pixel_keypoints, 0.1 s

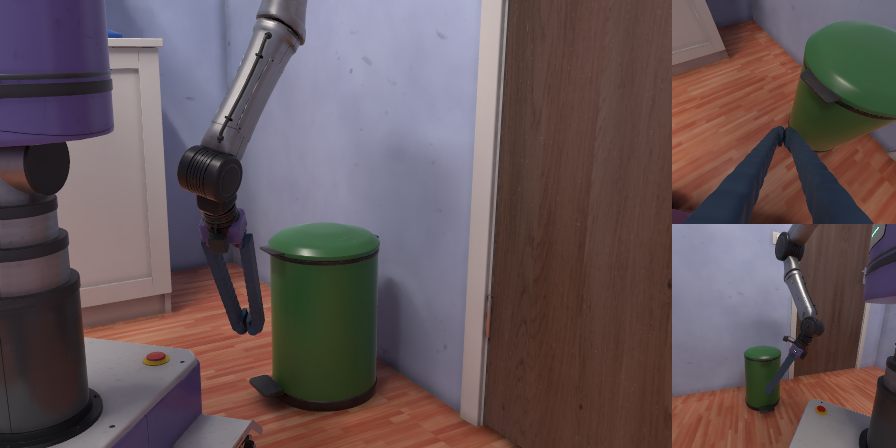R -189 208 1500, 7 72 69, 99 4 -15, 0. Camera 777, 0 -97 -24

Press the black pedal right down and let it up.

R403601504
